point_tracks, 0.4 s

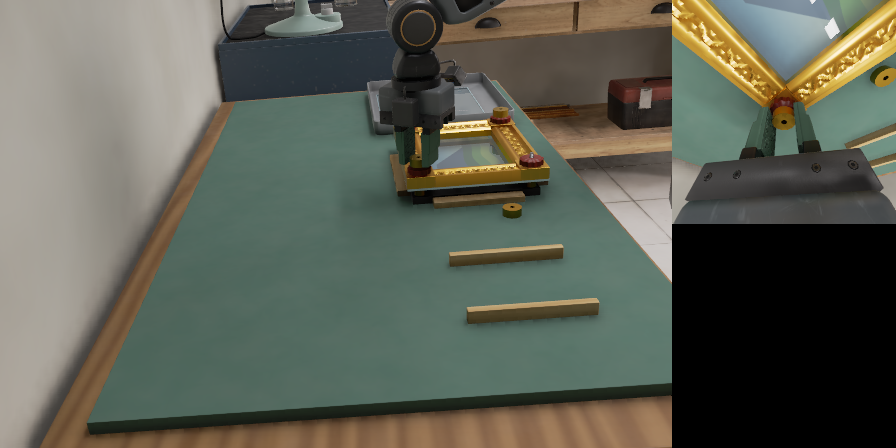R 121 -102 1052, 8 90 42, 86 15 -49, 26. Base. Camera 448, -8 -90 -42
0: (414.8, 72.5, 1.002)
1: (403.6, 151.9, 1.063)
2: (431.9, 155.1, 1.041)
base: (0.000, 0.000, 0.000)

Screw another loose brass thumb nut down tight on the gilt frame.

0: (414.8, 72.6, 1.002)
1: (416.4, 151.4, 1.061)
2: (418.8, 155.8, 1.043)
